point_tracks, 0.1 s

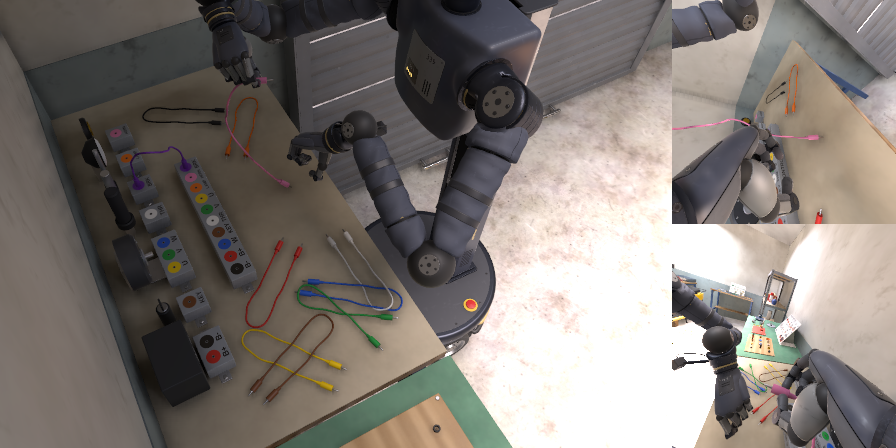R -162 -289 1248, 40 73 55, 8 57 -81, 1, tips 18 35 106, 19 56 108, 7 45 63, -10 44 56, -22 42 51. L -74 -121 1388, -34 74 58, 63 64 -45, 15, tips 17 -26 107, 18 -68 108, 6 -43 74, -10 -40 66, -21 -39 60. Base. Camera 1214, 0 -57 -82
0: (229.0, 32.9, 1.181)
1: (257.8, 82.9, 1.256)
2: (257.6, 86.8, 1.239)
3: (0.018, 0.035, 0.106)
4: (0.019, 0.056, 0.108)
5: (0.007, 0.045, 0.063)
6: (-0.010, 0.044, 0.056)
7: (-0.022, 0.042, 0.051)
10: (320.1, 128.0, 1.319)
11: (307.9, 175.6, 1.380)
12: (298.7, 166.5, 1.396)
13: (0.017, -0.026, 0.107)
14: (0.018, -0.068, 0.108)
15: (0.006, -0.043, 0.074)
16: (-0.010, -0.040, 0.066)
17: (-0.021, -0.039, 0.060)
base: (0.000, 0.000, 0.000)

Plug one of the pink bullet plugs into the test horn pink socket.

0: (219.0, 40.4, 1.181)
1: (248.1, 90.3, 1.255)
2: (247.7, 94.0, 1.239)
3: (0.020, 0.053, 0.095)
4: (0.023, 0.040, 0.097)
6: (-0.010, 0.044, 0.055)
10: (321.4, 128.1, 1.320)
11: (309.2, 175.6, 1.382)
12: (300.0, 166.5, 1.398)
13: (0.017, -0.025, 0.107)
15: (0.006, -0.044, 0.074)
